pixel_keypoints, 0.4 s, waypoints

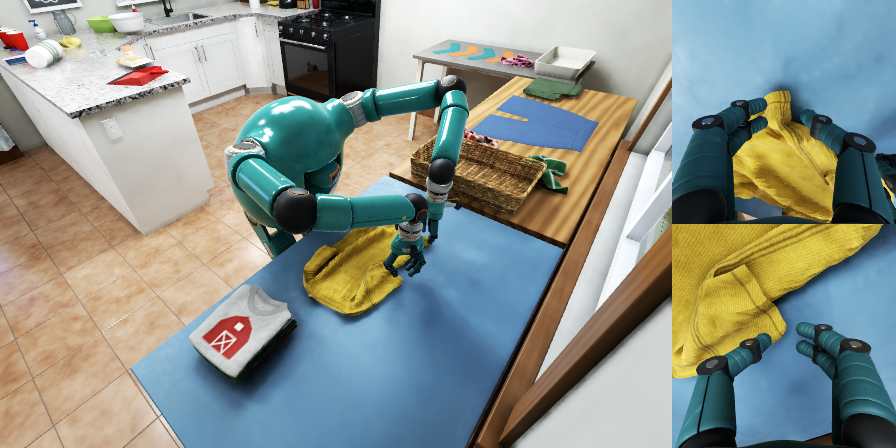R 194 137 963, 2 75 66, 97 -18 17, 27, tips 0 -23 145, 12 21 146, -12 21 146. L 298 32 1064, 3 75 66, -5 66 -75, 36, tips 0 27 145, 12 -26 147, -12 -26 147. Base. Camera 1574, -3 -75 -66

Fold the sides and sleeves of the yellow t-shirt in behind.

R571535524559580521570577520t500500500i500500500m500500500 L595487515591539514588517519t500500500i500499500m500500500
